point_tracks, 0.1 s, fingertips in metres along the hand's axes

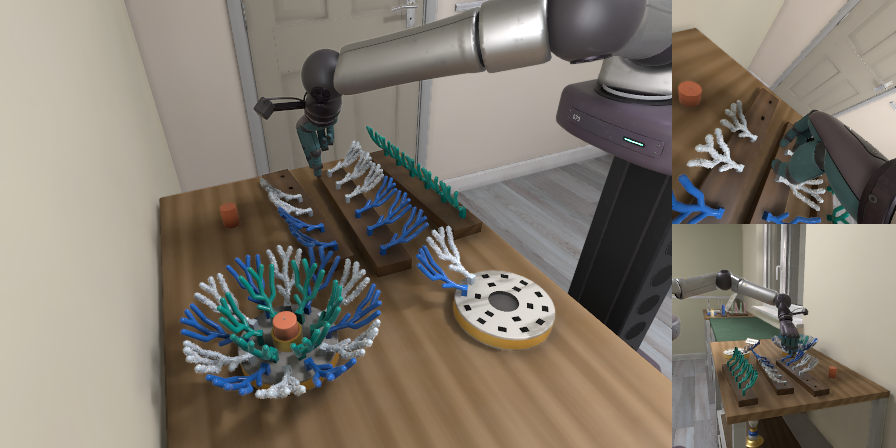R -43 -116 865, 11 81 58, -32 -52 79, 11, tips 15 28 125, 15 65 125, 6 44 74, -10 40 66, -21 39 59. Base. Camera 508, -6 -82 -57
0: (304.5, 108.2, 0.795)
1: (315.7, 168.7, 0.852)
2: (311.3, 162.3, 0.877)
3 thumb: (0.015, 0.028, 0.125)
4 index: (0.015, 0.065, 0.125)
5 middle: (0.006, 0.044, 0.074)
6 ring: (-0.010, 0.040, 0.066)
7 little: (-0.021, 0.039, 0.059)
base: (0.000, 0.000, 0.000)

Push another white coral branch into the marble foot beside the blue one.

0: (294.6, 118.3, 0.830)
1: (306.6, 175.6, 0.887)
2: (301.5, 169.4, 0.912)
4 index: (0.015, 0.066, 0.125)
